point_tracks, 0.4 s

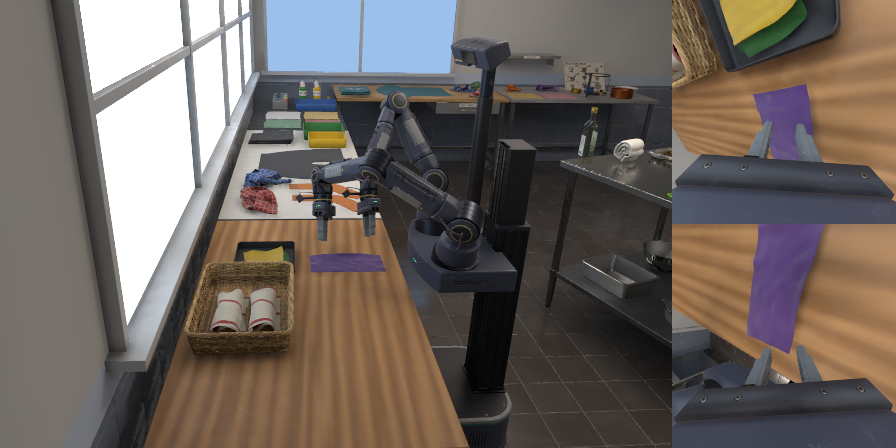R 124 32 2047, 3 99 -14, -38 14 92, 35. L -48 48 1998, 0 99 -11, 24 11 96, 33. Base. Camera 905, 2 -92 -39
0: (367.5, 199.5, 2.063)
1: (371.9, 230.6, 2.021)
2: (365.5, 232.5, 2.072)
10: (321.7, 203.3, 2.011)
11: (323.6, 236.9, 2.024)
12: (319.6, 235.6, 1.972)
base: (0.000, 0.000, 0.000)

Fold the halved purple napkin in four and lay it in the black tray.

0: (366.4, 198.2, 2.051)
1: (372.9, 230.3, 2.020)
2: (362.2, 231.0, 2.070)
10: (323.9, 204.2, 1.974)
11: (327.6, 237.6, 2.004)
12: (319.5, 238.2, 1.949)
